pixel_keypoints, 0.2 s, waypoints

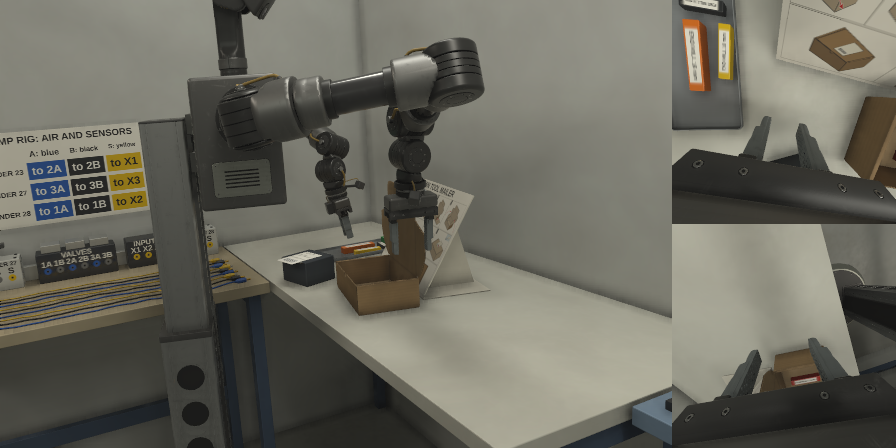R 171 51 1355, 6 96 27, -97 11 -19, 66. L 38 28 1905, 27 93 24, 21 19 -96, 36. Base. Camera 540, -7 -98 -21

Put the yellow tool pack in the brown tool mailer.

R573455500 L505456531517509532513505531 B500500500
